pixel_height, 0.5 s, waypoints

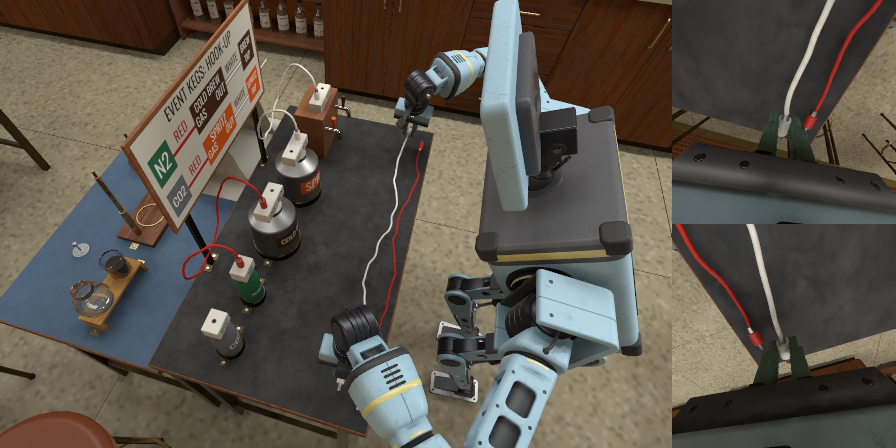R 239 920 999, 2 98 19, -93 -5 36, 15. L 11 920 226, -10 98 -15, 97 7 -23, 15. Base. Camera 988, 0 83 56, 100 0 0

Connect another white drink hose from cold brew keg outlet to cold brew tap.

R397107160469535546485 L333312160552469517485 B500500500
